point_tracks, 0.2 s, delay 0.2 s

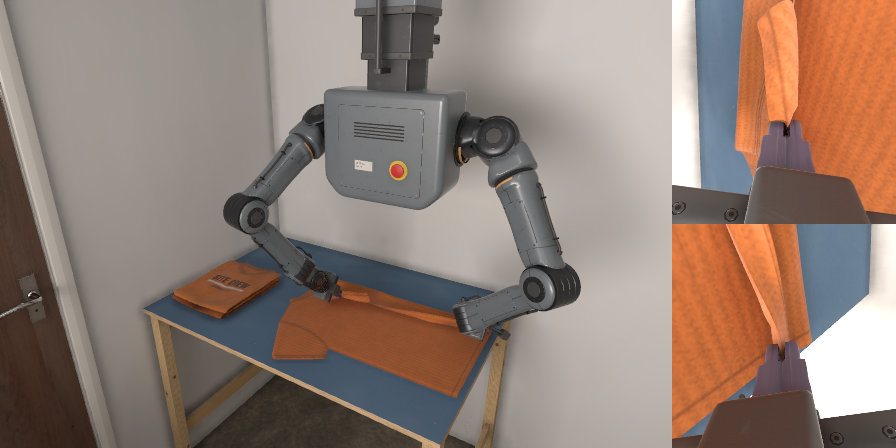R 473 338 1455, 42 38 83, 34 -91 24, 4. L 5 249 1627, 42 38 83, -35 91 -24, 4. Base. Camera 892, -1 -93 -37
0: (475.8, 320.6, 1.356)
1: (480.7, 331.6, 1.452)
2: (482.7, 324.3, 1.458)
10: (321.9, 283.2, 1.528)
11: (335.4, 295.2, 1.624)
12: (337.7, 289.1, 1.630)
base: (0.000, 0.000, 0.000)

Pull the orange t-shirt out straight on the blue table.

0: (474.9, 325.2, 1.355)
1: (480.2, 334.9, 1.453)
2: (481.8, 328.9, 1.457)
10: (319.9, 293.0, 1.528)
11: (333.9, 303.4, 1.626)
12: (335.8, 298.0, 1.630)
